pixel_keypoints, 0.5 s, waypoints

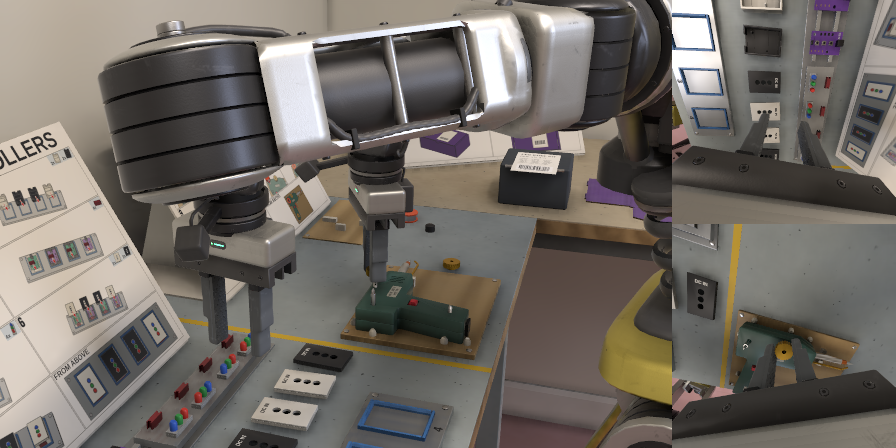R 50 55 1045, 1 93 36, -19 -35 92, 23. L -96 111 806, 1 93 36, -87 -17 47, 41. Base. Camera 495, -1 -93 -36

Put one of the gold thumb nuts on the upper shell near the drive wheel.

R539443503540583508535567499 L397496500380654500429676500 B499500500
